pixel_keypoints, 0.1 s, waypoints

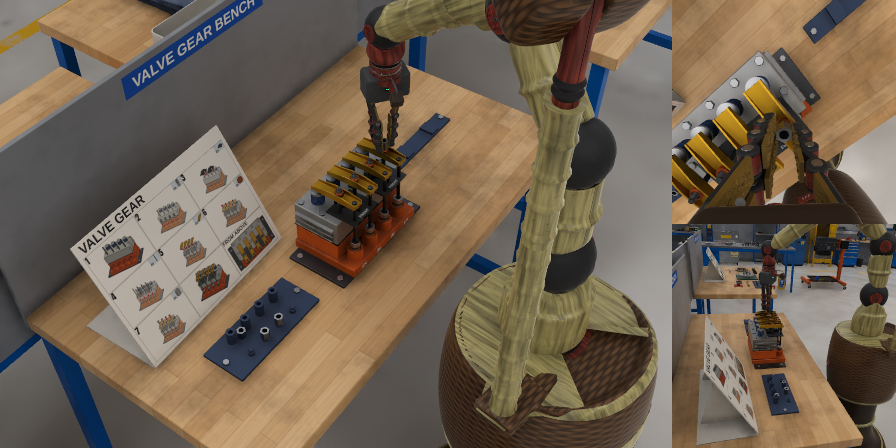R 102 -181 1861, 3 69 72, 96 -22 18, 16. Base. Camera 1451, -2 -69 -72

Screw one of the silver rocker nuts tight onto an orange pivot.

R548303500541369503554372497 B501499500
